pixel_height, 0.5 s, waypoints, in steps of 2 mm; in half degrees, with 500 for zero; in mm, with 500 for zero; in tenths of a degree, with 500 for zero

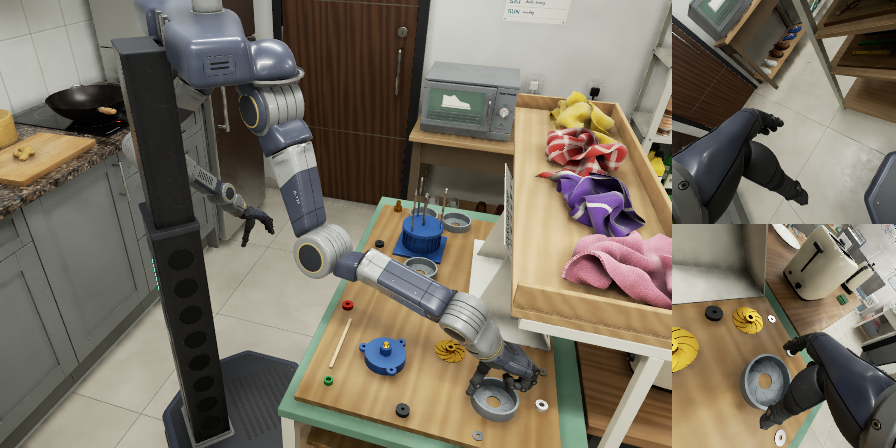R 337 784 658, 0 100 -3, 98 0 21, 96, tips 15 -12 123, 23 106 124, 6 106 125, -10 40 66, -21 39 60. L -253 947 1419, 0 100 0, -71 0 -70, 96, tips 15 12 123, 21 -106 124, 4 -106 125, -13 -107 122, -28 -104 102. Base. Camera 1655, 1 53 85, 100 -2 0

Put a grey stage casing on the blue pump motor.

R494394420500500500500t500500500i499500500m499500500r500500500l500500500 L257236354 B500500500
